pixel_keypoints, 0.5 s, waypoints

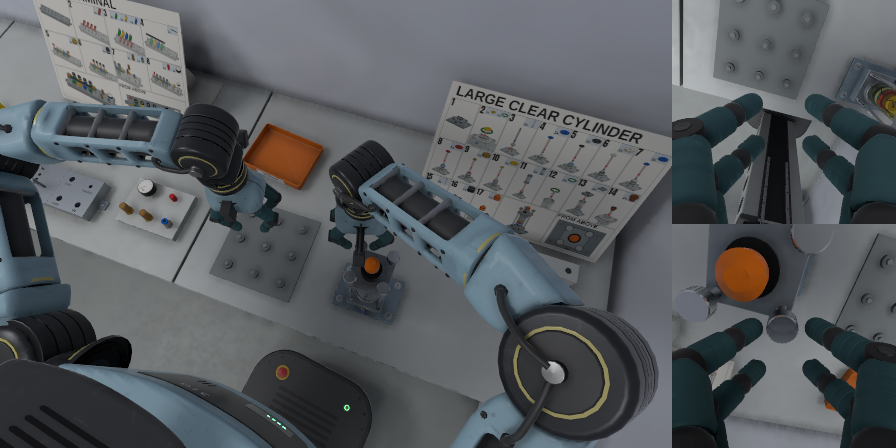R 45 20 714, 5 37 93, -100 -5 7, 29, tips 19 -23 131, 19 23 131, -19 23 131, -19 -23 131. L -143 -14 677, 5 38 92, 100 5 -8, 30, tips 19 23 131, 19 -23 131, -19 -23 131, -19 23 131. Base. Camera 886, -5 -38 -93

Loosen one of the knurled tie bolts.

R526475499535516500515515499t500510498i500487496m500487496r500513496 L395438498432488498400486498t500500500i500500500m500500500r500500500 B500500500
